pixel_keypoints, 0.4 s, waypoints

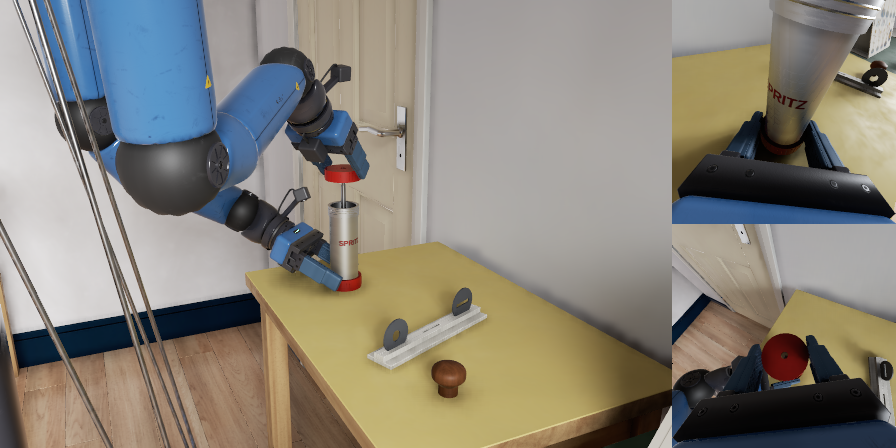R 12 -96 1010, 36 48 80, 87 14 -48, 60. L 10 88 1068, 83 51 -24, -42 28 -86, 59. Camera 421, -2 -95 -30

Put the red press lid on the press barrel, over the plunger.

R479378510488438508526445511 L450521500497582506512564494
